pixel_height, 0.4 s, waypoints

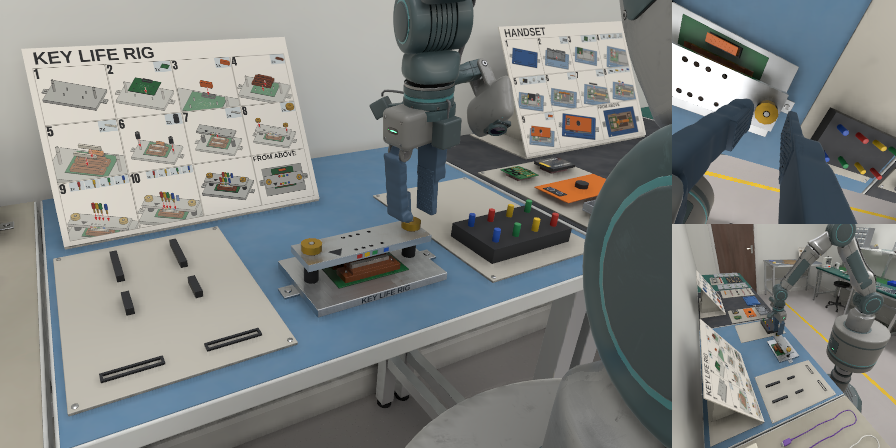R 132 312 678, 7 100 5, 80 -9 59, 34. Base. Camera 396, 1 45 89, 100 -2 0

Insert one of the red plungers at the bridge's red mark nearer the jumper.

R457190090497447502485 B500500500
